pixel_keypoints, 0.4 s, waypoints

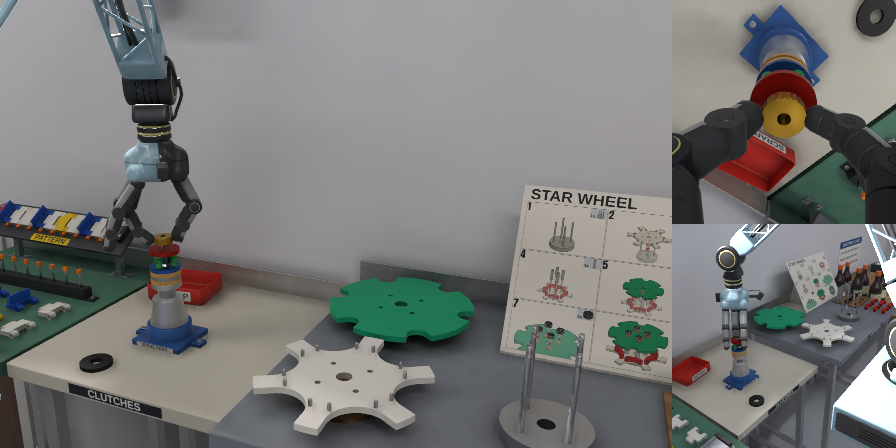R -328 16 1204, 0 96 29, -95 9 -30, 29, tips 0 -28 175, 30 95 176, 0 25 178, -30 96 176. Base. Camera 595, 1 -96 -29

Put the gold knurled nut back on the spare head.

R322420500336512498317514504t500510497i500500500m500485495r500500500 B500500500
